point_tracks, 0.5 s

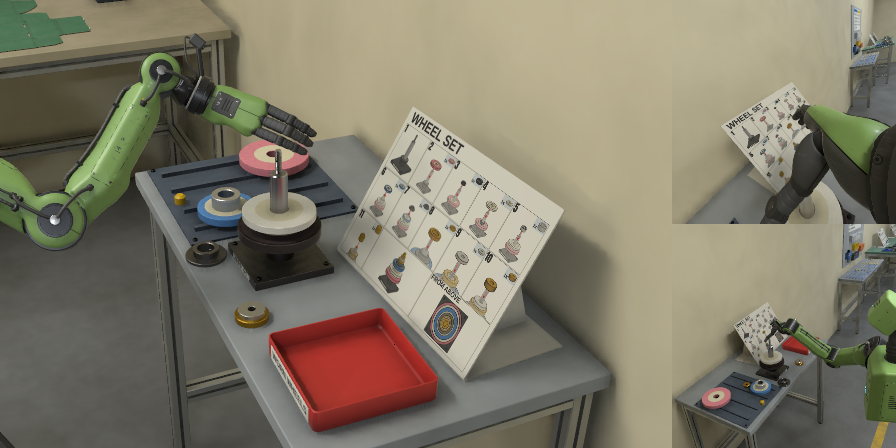R -92 -162 1608, 58 31 75, 70 28 -66, 96, tips 15 -36 106, 21 130 107, 4 130 108, -12 130 105. Base. Camera 930, 2 -86 -50
0: (233.8, 98.3, 1.518)
1: (258.7, 120.2, 1.646)
2: (303.7, 135.0, 1.570)
3: (0.015, -0.036, 0.106)
4: (0.021, 0.130, 0.107)
5: (0.004, 0.130, 0.108)
6: (-0.012, 0.130, 0.105)
base: (0.000, 0.000, 0.000)

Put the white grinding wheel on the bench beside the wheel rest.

0: (236.6, 139.9, 1.552)
1: (258.6, 157.8, 1.682)
2: (304.5, 173.3, 1.608)
3: (0.015, -0.029, 0.111)
4: (0.021, 0.125, 0.110)
5: (0.004, 0.127, 0.110)
6: (-0.013, 0.128, 0.108)
